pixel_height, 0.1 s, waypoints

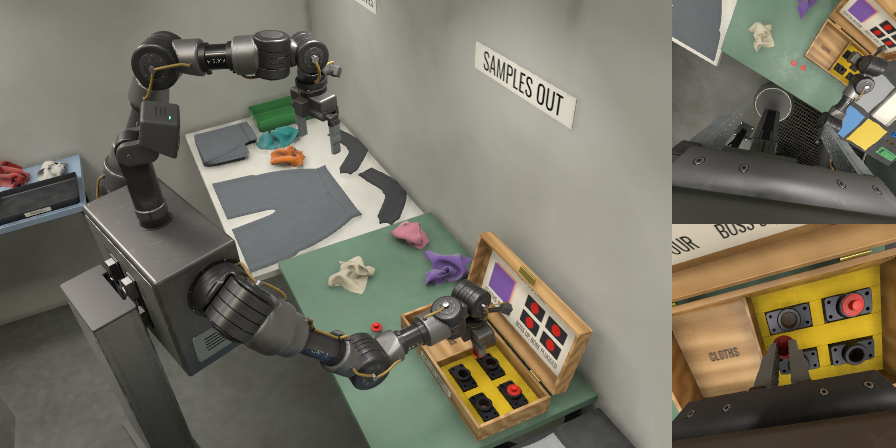R 260 1281 1065, 16 99 6, 37 0 -93, 14. L -106 696 1217, 0 100 0, 65 0 -76, 110. Base. Camera 1376, -6 61 79, 100 9 0

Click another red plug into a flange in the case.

R485349090500499499486 L318138680
